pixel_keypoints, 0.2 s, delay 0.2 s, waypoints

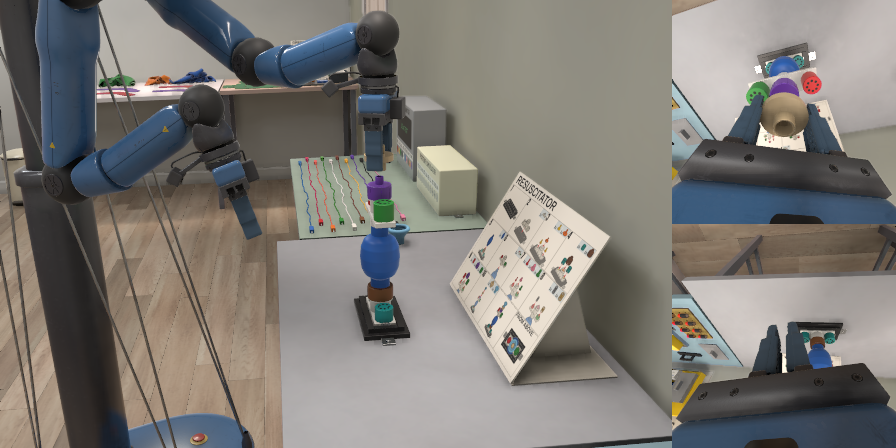R -146 10 1178, 35 91 21, -18 -15 97, 12. L 79 -116 1239, 3 95 32, 32 -32 89, 52. Base. Camera 623, -3 -94 -33

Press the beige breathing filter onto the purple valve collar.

R389411500 L541308500547400497538413505 B500500500
